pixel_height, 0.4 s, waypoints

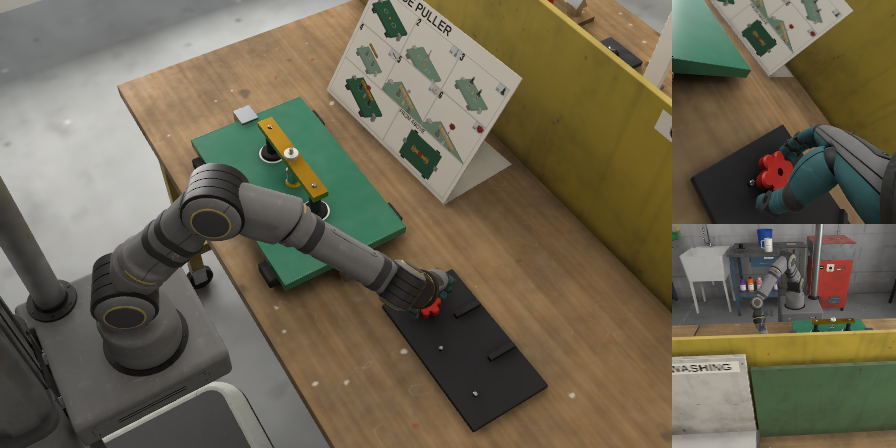R 166 1143 696, 0 100 0, 71 0 70, 54, tips 12 6 105, 18 73 106, 3 72 105. Base. Camera 1176, 0 79 61, 100 0 0

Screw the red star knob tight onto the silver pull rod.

R427302031500500500493t500504500i500498500m500495500 B500500500
